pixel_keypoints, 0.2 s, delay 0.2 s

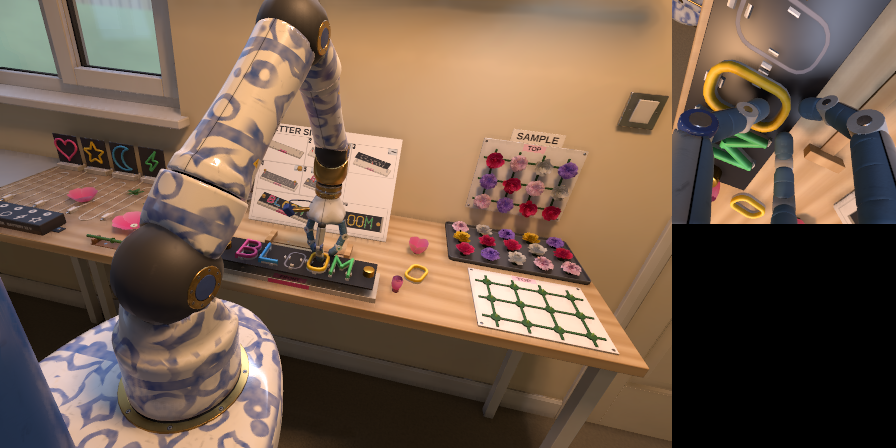R -33 67 899, -10 90 43, 20 -41 89, 30, tips 0 -23 147, 20 11 147, -20 11 147. Base. Camera 550, 8 -87 -48

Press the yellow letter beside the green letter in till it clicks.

R490464482482542480488525488t500500500i500500500m500500500
